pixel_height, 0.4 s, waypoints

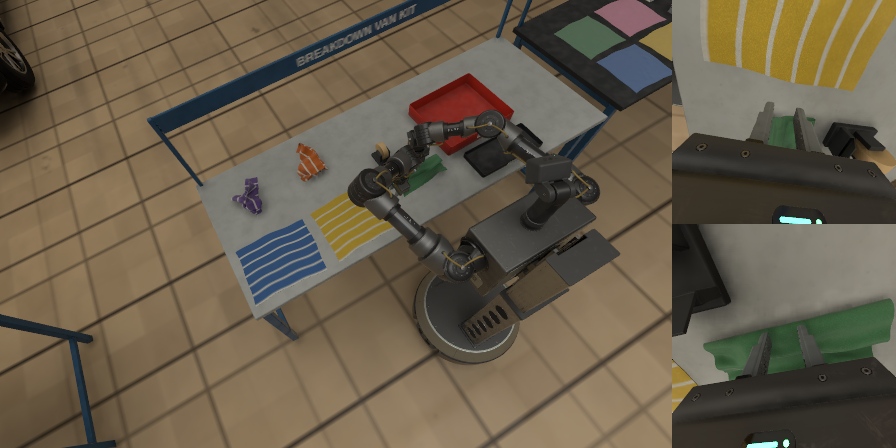R 240 1379 977, 0 100 0, 87 0 49, 37. L 136 1323 815, -7 99 12, -49 -14 86, 28. Base. Camera 1407, -8 89 45, 100 9 0

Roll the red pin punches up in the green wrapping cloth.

R416170025500500500500 L394190084 B500500500
